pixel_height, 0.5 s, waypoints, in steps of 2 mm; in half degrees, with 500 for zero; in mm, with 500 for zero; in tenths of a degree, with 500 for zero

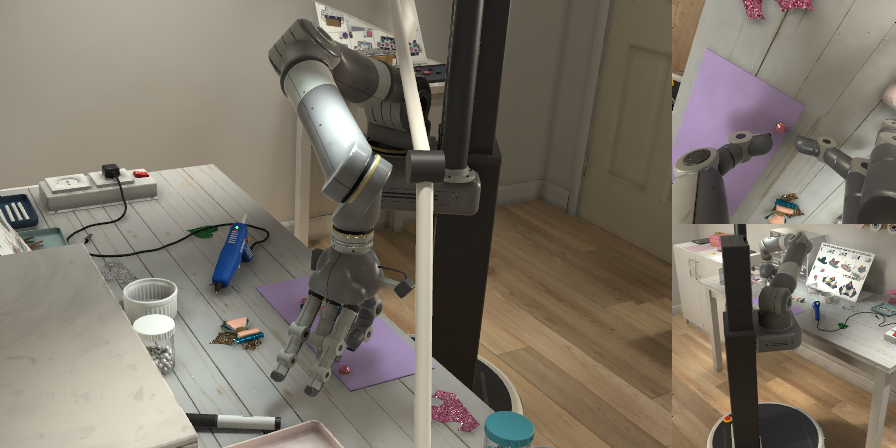R 39 690 1115, -2 100 -3, -57 -3 -82, 25, tips 0 -25 158, 30 123 158, 0 23 160, -30 121 160. Base. Camera 1478, 2 39 92, 100 -4 0

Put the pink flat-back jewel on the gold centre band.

R343370378500500500499t500500500i500502499m500500500r500504496
